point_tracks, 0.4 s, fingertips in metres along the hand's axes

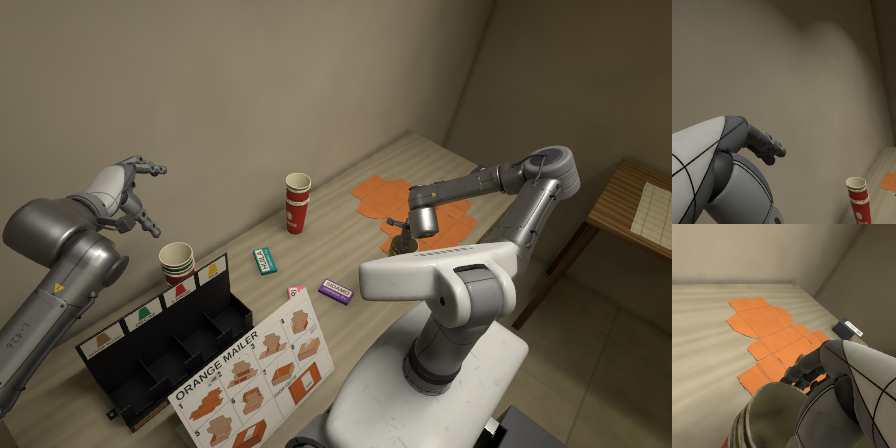R 222 65 1336, -20 69 70, 33 -62 71, 81, tips 11 3 134, 25 100 136, 6 101 135, -11 98 131. L -337 -45 763, 25 24 94, 15 95 -28, 104, tips 9 10 133, 26 -112 135, 6 -113 135, -11 -43 72. Base. Camera 1164, 12 -72 -69
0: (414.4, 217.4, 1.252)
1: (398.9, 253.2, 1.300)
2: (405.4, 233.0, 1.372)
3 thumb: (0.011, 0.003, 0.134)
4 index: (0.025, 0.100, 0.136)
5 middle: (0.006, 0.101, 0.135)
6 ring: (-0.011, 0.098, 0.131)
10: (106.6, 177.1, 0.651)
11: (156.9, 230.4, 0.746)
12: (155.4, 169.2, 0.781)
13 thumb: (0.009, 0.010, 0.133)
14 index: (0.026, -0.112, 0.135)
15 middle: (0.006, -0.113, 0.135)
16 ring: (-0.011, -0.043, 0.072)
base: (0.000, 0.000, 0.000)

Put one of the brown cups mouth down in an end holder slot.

0: (416.2, 212.8, 1.239)
1: (401.0, 247.4, 1.292)
2: (406.4, 230.5, 1.352)
3 thumb: (0.010, 0.010, 0.134)
4 index: (0.025, 0.097, 0.136)
5 middle: (0.006, 0.097, 0.135)
6 ring: (-0.011, 0.096, 0.131)
10: (106.6, 177.1, 0.651)
11: (156.9, 230.5, 0.746)
12: (155.4, 169.3, 0.781)
16 ring: (-0.011, -0.044, 0.072)
